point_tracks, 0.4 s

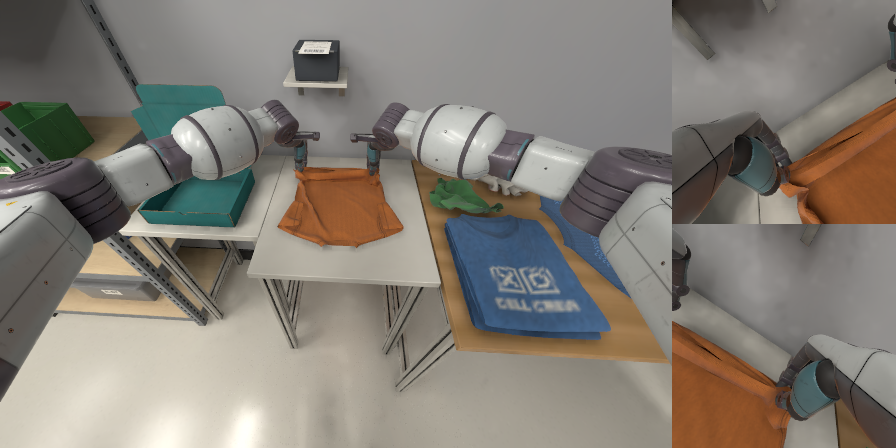R 130 -194 883, 0 66 75, 4 -75 66, 0, tips 23 50 152, 30 71 155, 6 68 154. L -126 -206 897, 0 66 75, -4 75 -66, 0, tips 21 -54 151, 30 -68 154, 6 -67 153. Base. Head 0 48. Camera 584, 0 -67 -74
0: (375.7, 137.4, 0.793)
1: (371.7, 170.2, 0.876)
2: (371.4, 166.8, 0.890)
3: (0.023, 0.050, 0.152)
4: (0.030, 0.071, 0.155)
5: (0.006, 0.068, 0.154)
10: (296.3, 134.9, 0.807)
11: (299.8, 167.5, 0.890)
12: (300.5, 164.2, 0.903)
13: (0.021, -0.054, 0.151)
14: (0.030, -0.068, 0.154)
15: (0.006, -0.067, 0.153)
base: (0.000, 0.000, 0.000)
head: (0.000, 0.839)

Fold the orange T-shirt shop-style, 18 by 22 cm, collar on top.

0: (376.0, 136.9, 0.786)
1: (372.0, 171.3, 0.865)
2: (371.5, 165.4, 0.888)
3: (0.021, 0.040, 0.154)
4: (0.030, 0.075, 0.155)
5: (0.006, 0.075, 0.155)
10: (296.0, 134.4, 0.799)
11: (299.2, 168.6, 0.877)
12: (300.5, 162.7, 0.901)
13: (0.021, -0.040, 0.153)
14: (0.030, -0.075, 0.155)
15: (0.006, -0.074, 0.155)
